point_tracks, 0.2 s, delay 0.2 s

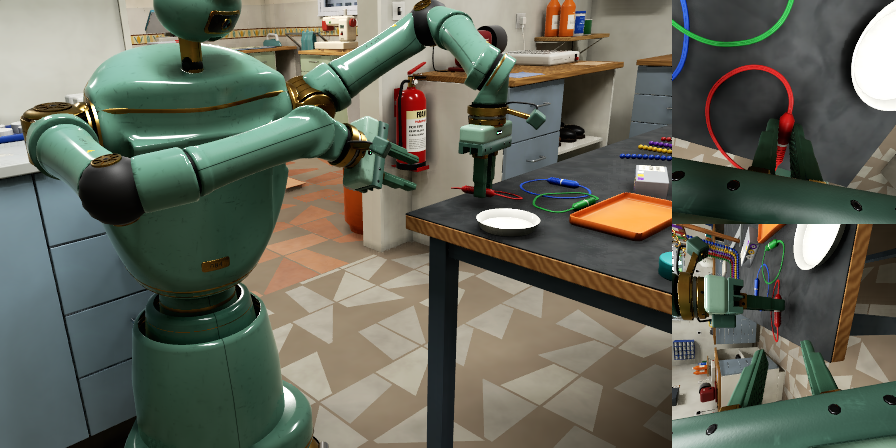R 125 -88 1001, 80 25 55, -12 96 -25, 38. L 269 -63 1068, 2 95 32, -66 25 -71, 14. Camera 1187, -4 -94 -33
0: (353.3, 149.2, 0.934)
1: (409.4, 155.5, 1.008)
2: (406.3, 187.3, 0.993)
10: (485.9, 122.6, 1.030)
11: (477.6, 190.5, 1.056)
12: (486.4, 186.6, 1.080)

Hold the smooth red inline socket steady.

0: (353.4, 149.8, 0.935)
1: (409.5, 155.7, 1.008)
2: (406.4, 187.6, 0.994)
10: (477.9, 118.8, 1.028)
11: (471.9, 187.0, 1.049)
12: (475.2, 185.1, 1.066)
